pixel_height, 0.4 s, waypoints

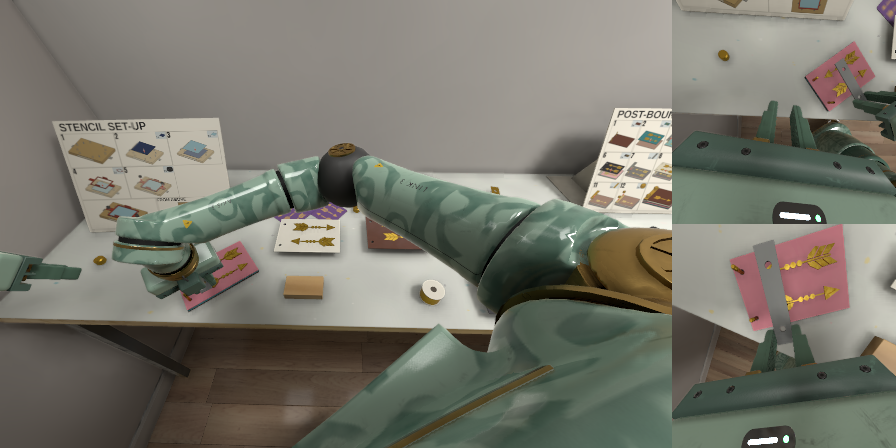R -282 464 256, -13 97 21, 81 -2 59, 22. L -478 368 226, 8 88 47, 98 0 -17, 19. Base. Head -34 47. Camera 538, 0 73 68, 100 0 0

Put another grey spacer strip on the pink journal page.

R191290063500498501478 L062271170 B500500500
